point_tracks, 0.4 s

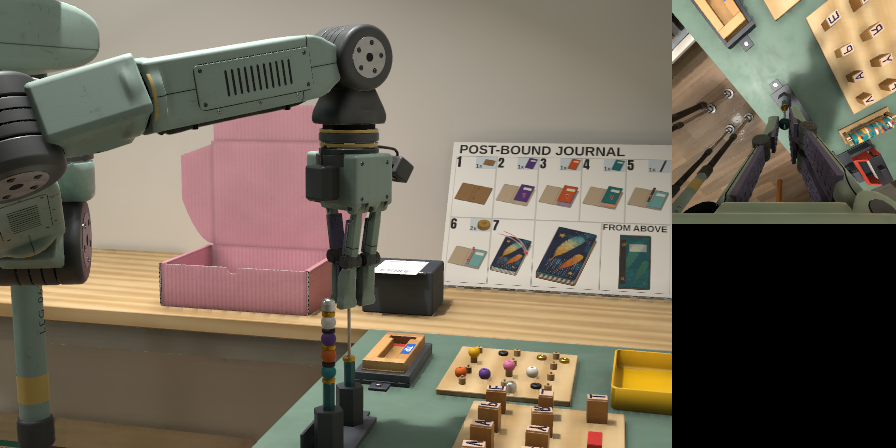R 13 70 1006, 0 99 14, 63 11 -77, 12. Camera 369, 0 -99 -14
0: (347.7, 177.0, 0.989)
1: (338.1, 285.2, 1.019)
2: (357.0, 290.2, 0.994)

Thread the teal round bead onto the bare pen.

0: (347.6, 218.6, 0.995)
1: (339.5, 325.3, 1.024)
2: (355.8, 330.4, 1.002)
